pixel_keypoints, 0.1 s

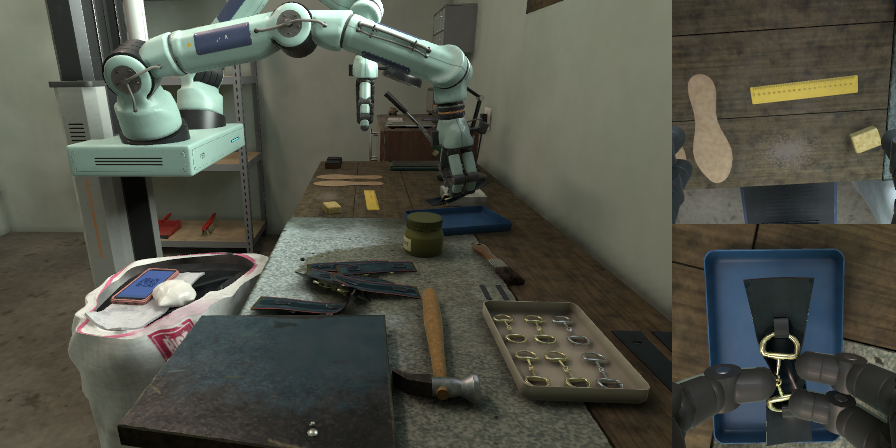R 286 -75 1061, 15 93 33, 11 32 -94, 11, tips 0 -18 158, 15 17 160, -15 15 160. L 84 -300 1290, 1 95 32, -7 32 -95, 152, tips 0 92 177, 15 -91 178, -15 -91 178. Camera 357, -1 -95 -32

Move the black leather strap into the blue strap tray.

R616381507618452504622456511t500501499i500499499m500500500 L528279500
